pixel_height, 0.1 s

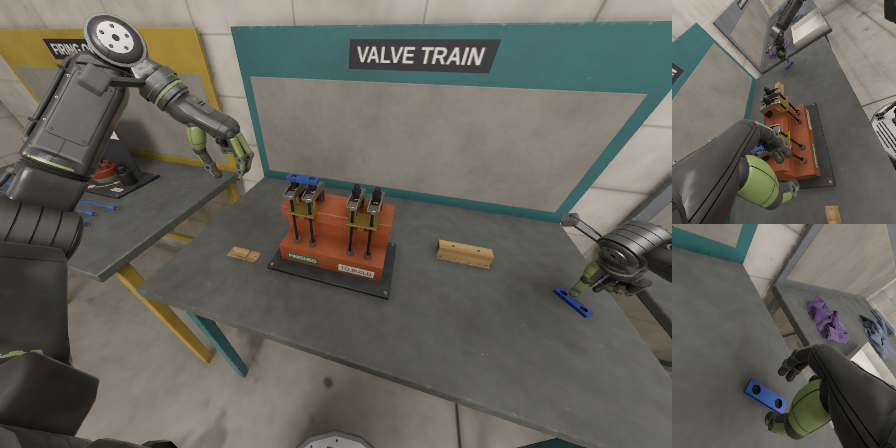R 607 472 317, -1 100 -1, 96 1 30, 50, tips 15 14 125, 24 79 125, 7 80 125, -10 40 66, -21 39 60. L -219 211 416, -1 100 0, -100 -1 -5, 28, tips 15 -25 124, 24 -68 125, 6 -69 125, -10 -40 66, -21 -39 59. Base. Camera 534, 0 64 77, 100 0 0

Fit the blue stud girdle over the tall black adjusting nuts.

R582293042500500500501t500500499m500500500r500500500l500500499 L227171324500500500501t500501500m500500500r500500499l499500500 B500500500
